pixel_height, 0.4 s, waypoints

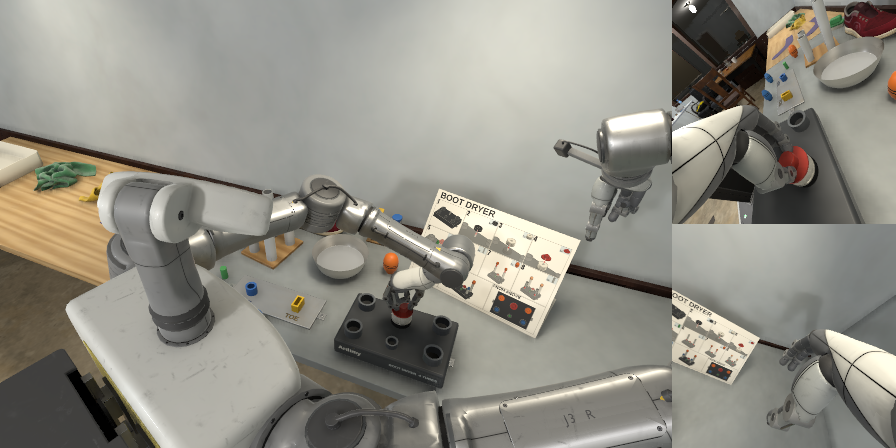R 478 475 629, 0 100 0, 74 0 67, 69, tips 12 8 134, 26 93 135, 7 94 135, -11 43 71. L 170 864 786, 0 100 -1, 99 0 -17, 19, tips 16 -32 134, 26 -68 135, 6 -68 134, -11 -47 60. Base. Camera 993, -1 60 80, 100 1 0

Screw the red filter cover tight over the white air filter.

R598221519500500500501t500500500i500500500m500500500r500500500 L402303130500506500503t500502500i500498500m500499500r500500500 B500500500
